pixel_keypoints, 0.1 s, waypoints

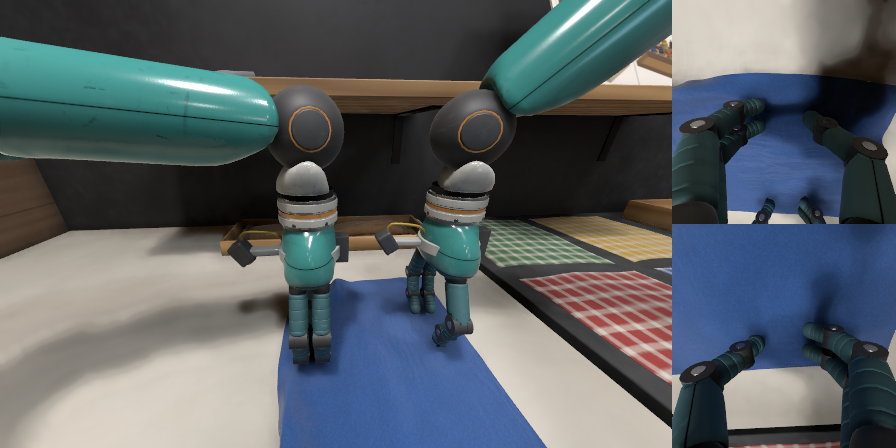R 130 128 306, 0 93 37, -5 -37 93, 36, tips 0 -28 145, 12 26 146, -12 26 146. L -28 136 285, 0 94 35, -6 -35 94, 36, tips 0 27 145, 12 -27 147, -12 -26 146. Base. Head -5 22. Camera 251, 0 -93 -38

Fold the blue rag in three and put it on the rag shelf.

R609524502604670494584619507t500500499i500500500m500501500 L473536505478636509476694495t500502500i500500500m500500501 B500500500 E502501
